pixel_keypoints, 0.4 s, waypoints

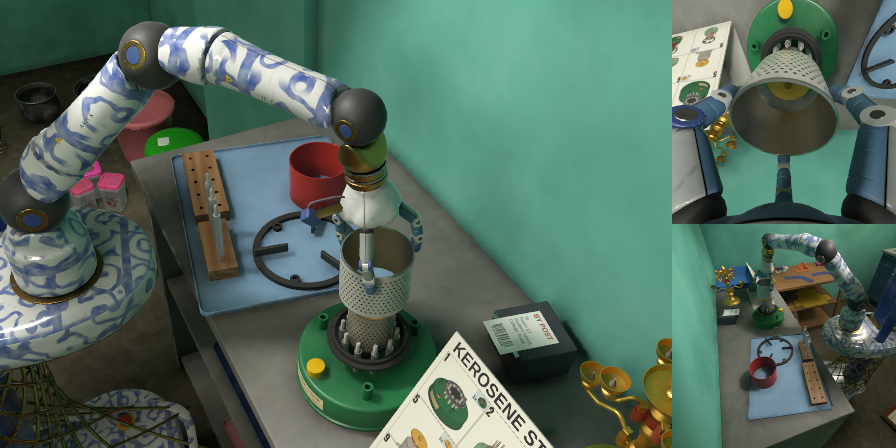R 63 50 1065, 13 75 64, 19 -66 73, 107, tips 0 -62 147, 54 31 147, -53 30 147. Base. Camera 1052, 4 -74 -68

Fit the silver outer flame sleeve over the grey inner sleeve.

R532496535532621540544545527t500511500i486492501m515492500 B500500500
